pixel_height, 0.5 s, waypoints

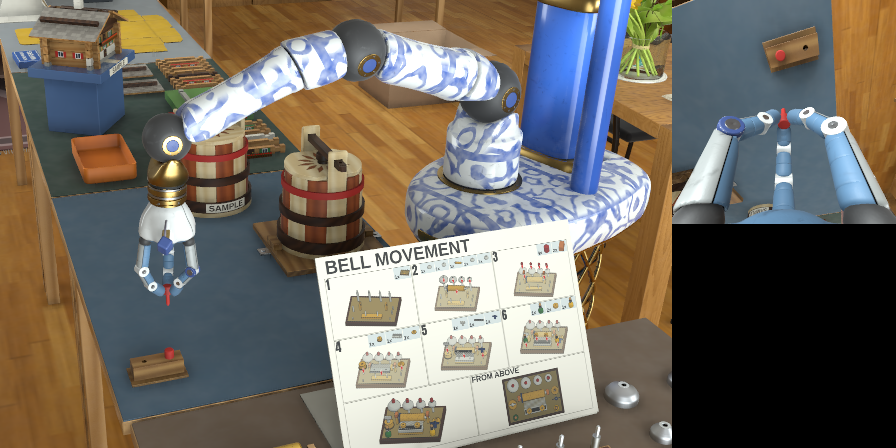R -239 779 1328, -3 100 -3, -92 -2 39, 10, tips 0 -13 146, 11 6 146, -11 6 146. Base. Camera 899, 2 44 90, 100 -4 0

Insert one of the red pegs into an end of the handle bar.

R199216171500567498490t500511494i489492493m511494494 B500500500
